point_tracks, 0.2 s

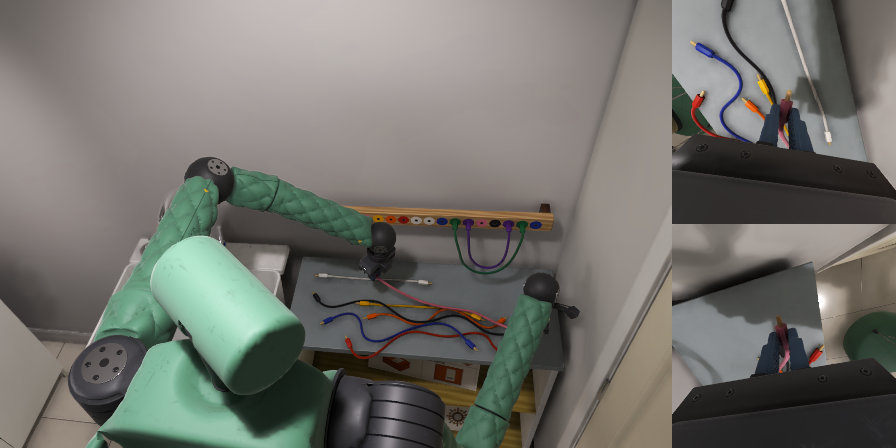R 571 299 1611, 21 63 75, -17 78 -60, 14. L 120 157 1750, -2 57 82, 70 -57 42, 14. Camera 1534, -11 -67 -73
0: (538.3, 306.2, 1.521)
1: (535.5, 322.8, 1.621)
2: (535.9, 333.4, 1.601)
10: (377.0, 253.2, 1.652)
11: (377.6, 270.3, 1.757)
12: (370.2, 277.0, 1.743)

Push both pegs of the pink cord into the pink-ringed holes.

0: (531.6, 301.0, 1.510)
1: (528.5, 319.0, 1.608)
2: (530.0, 325.3, 1.596)
10: (376.4, 249.6, 1.636)
11: (376.3, 268.6, 1.738)
12: (371.4, 272.3, 1.730)
